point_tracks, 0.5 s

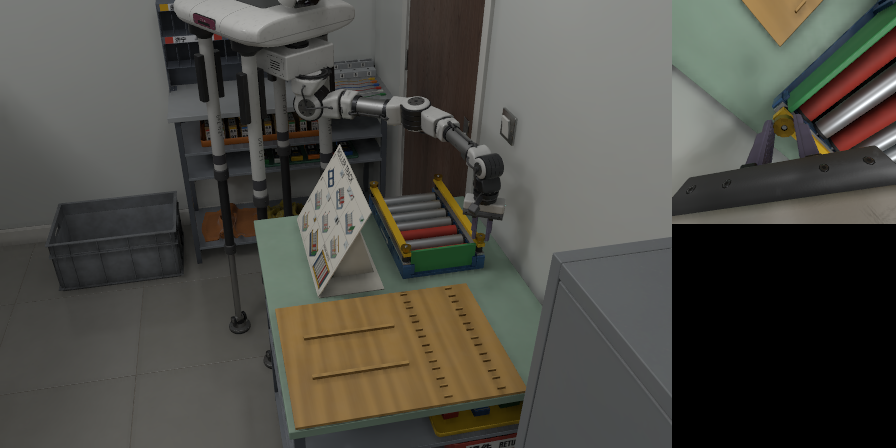R 419 32 1891, 2 84 54, -94 -16 29, 27. Base. Camera 1169, -2 -84 -54
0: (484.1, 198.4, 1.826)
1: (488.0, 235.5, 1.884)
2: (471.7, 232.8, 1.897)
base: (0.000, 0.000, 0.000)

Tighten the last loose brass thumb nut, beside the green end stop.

0: (484.3, 198.3, 1.826)
1: (490.4, 235.0, 1.886)
2: (469.3, 233.2, 1.895)
